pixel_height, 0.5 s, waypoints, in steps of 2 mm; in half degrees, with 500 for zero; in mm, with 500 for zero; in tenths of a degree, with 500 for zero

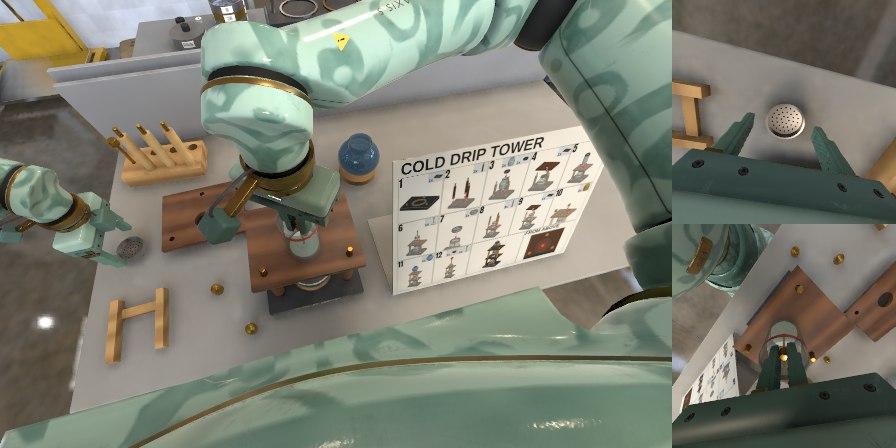R -54 335 174, 1 100 1, -93 0 37, 10. L -474 530 225, 0 100 -1, -24 1 97, 80. Base. Camera 1294, 0 89 46, 100 0 0

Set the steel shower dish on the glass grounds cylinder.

R298224480500500500515 L128246371501500500470 B500500500
